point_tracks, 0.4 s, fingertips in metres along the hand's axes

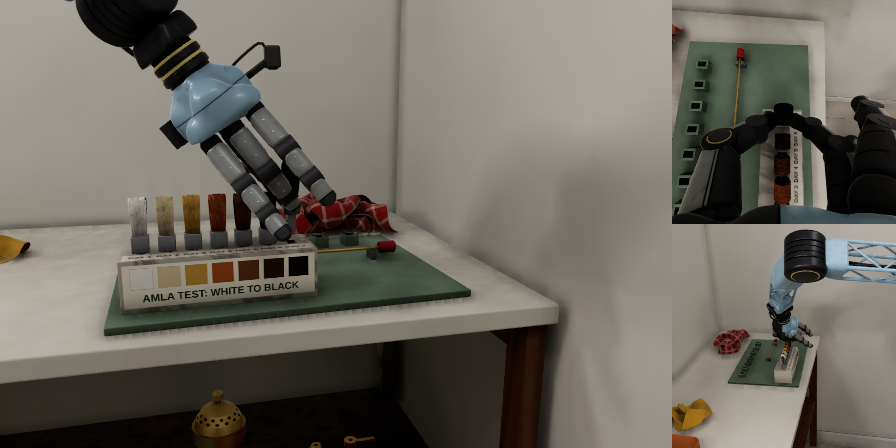R -64 -37 690, 58 75 32, 26 21 -94, 12, tips 0 -20 175, 30 96 176, 0 15 177, -30 103 173. Camera 246, 0 -98 -22
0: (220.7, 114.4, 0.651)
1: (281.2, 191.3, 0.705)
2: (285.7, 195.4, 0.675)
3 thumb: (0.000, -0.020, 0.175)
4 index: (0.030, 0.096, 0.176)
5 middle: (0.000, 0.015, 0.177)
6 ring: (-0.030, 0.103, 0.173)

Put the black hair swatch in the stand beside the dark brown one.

0: (222.5, 118.1, 0.652)
1: (282.9, 195.6, 0.701)
2: (285.9, 198.4, 0.682)
3 thumb: (0.000, -0.009, 0.171)
5 middle: (0.000, -0.003, 0.169)
6 ring: (-0.030, 0.108, 0.170)
